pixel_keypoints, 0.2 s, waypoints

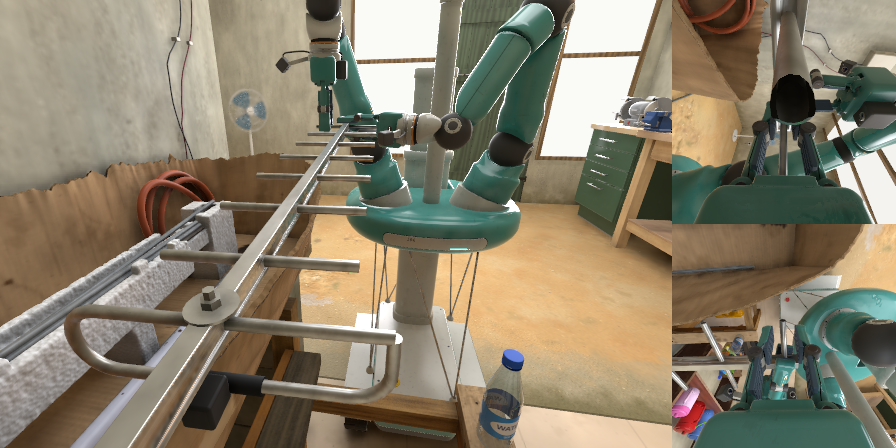R -23 -230 725, 1 90 43, 13 -43 89, 27. L 20 -220 721, -92 -15 36, -2 -91 -42, 18. Camera 1117, -1 -93 -37

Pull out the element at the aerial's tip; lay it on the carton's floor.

R488261502488350518490347485 L560356500508347506508361495
